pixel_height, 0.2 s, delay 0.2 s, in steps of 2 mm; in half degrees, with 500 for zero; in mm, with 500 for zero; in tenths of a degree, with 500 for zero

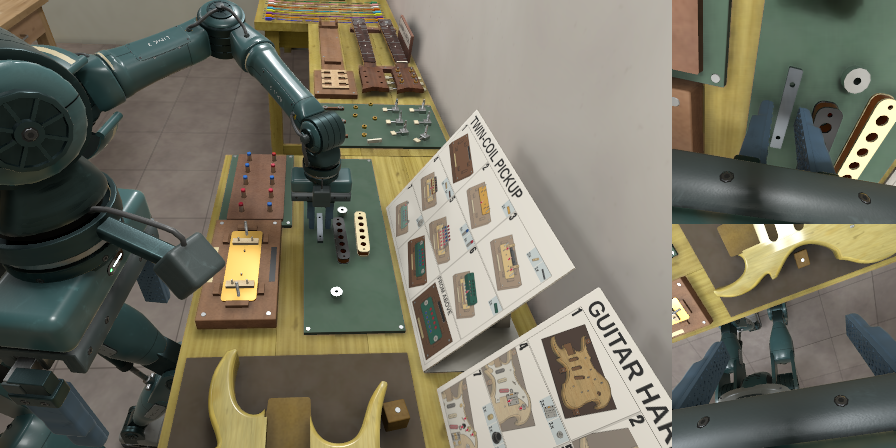R -148 308 177, 0 100 0, -7 0 -100, 110. L -3 594 644, 0 100 0, 100 0 5, 22. Base. Camera 1471, 3 68 73, 100 -5 0

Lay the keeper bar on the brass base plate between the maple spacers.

R125351581 L319223436500500500500 B500500500
